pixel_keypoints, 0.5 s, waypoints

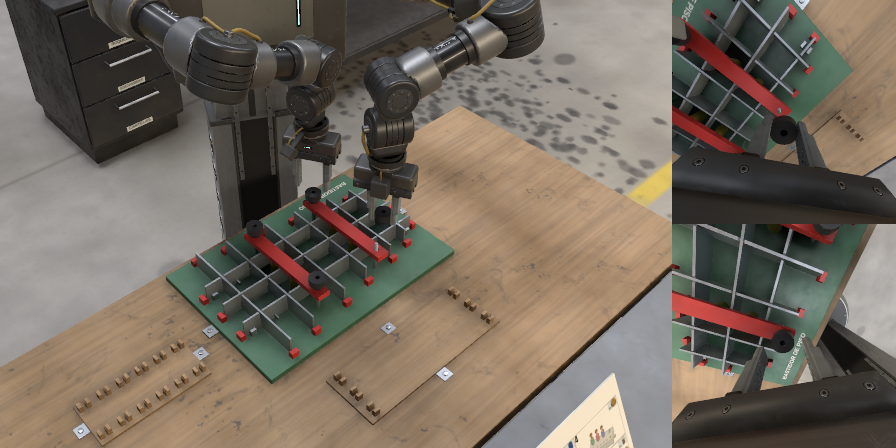R -49 -87 1575, -1 74 68, -96 -19 20, 50. L 91 -17 1455, 0 73 68, 94 23 -24, 32. Base. Camera 1124, 1 -74 -68

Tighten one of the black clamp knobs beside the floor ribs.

R475366500 L543426503545500505535496500 B500500500
